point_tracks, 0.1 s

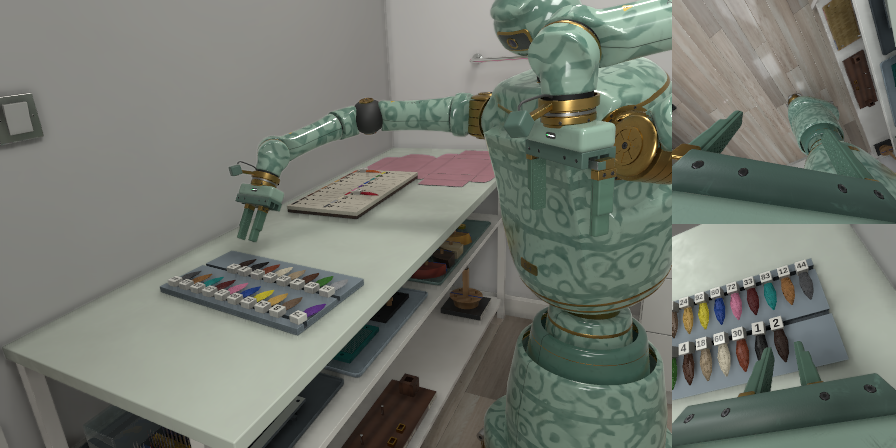R -209 27 1220, -27 95 -16, -78 -12 61, 29. L 304 -16 679, 13 93 34, -25 -30 92, 110. Base. Camera 490, -10 -94 -33
0: (261.9, 187.0, 1.239)
1: (254.1, 235.8, 1.205)
2: (240.1, 233.0, 1.235)
10: (566.9, 120.3, 0.638)
11: (534.9, 198.7, 0.739)
12: (601.0, 225.9, 0.619)
base: (0.000, 0.000, 0.000)

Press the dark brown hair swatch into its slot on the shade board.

0: (255.5, 189.6, 1.221)
1: (248.7, 239.3, 1.186)
2: (233.9, 236.6, 1.214)
10: (566.9, 120.3, 0.638)
11: (534.9, 198.6, 0.739)
12: (601.0, 225.9, 0.619)
